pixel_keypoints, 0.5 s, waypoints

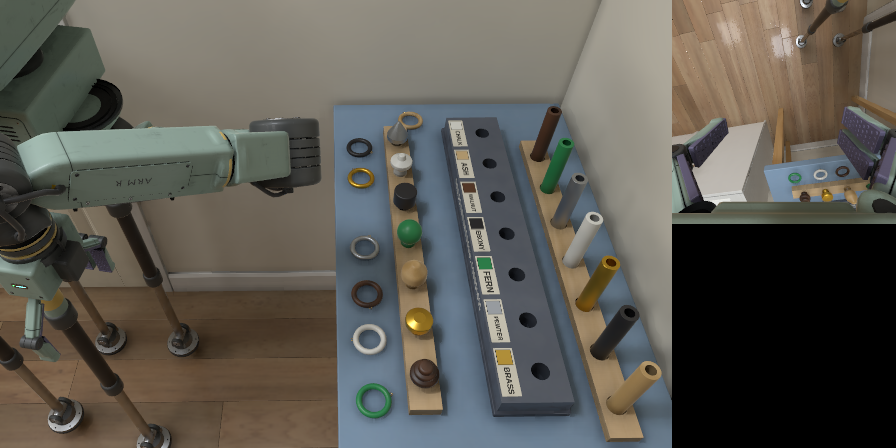R -329 109 743, 0 62 78, 17 -77 61, 120. Base. Camera 901, 0 -62 -78

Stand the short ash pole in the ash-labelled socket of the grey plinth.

R204544500216701500264560500 B640476558
